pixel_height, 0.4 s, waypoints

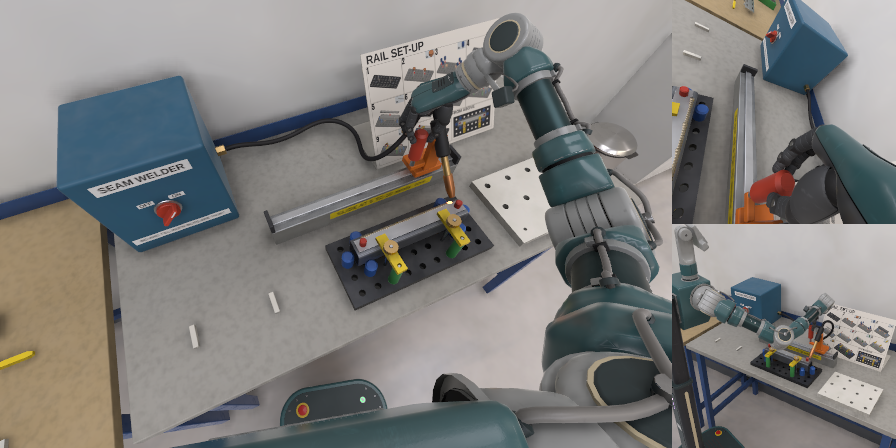R 184 479 504, 1 100 0, -99 1 12, 22, tips 15 27 125, 24 62 126, 6 66 126, -10 43 56, -22 42 51. Base. Head -9 59. Camera 700, 0 86 51, 100 0 0

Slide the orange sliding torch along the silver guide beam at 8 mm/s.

R426133223500501500485t501517495i498487496m499484493r500500500l501499501 B500500500
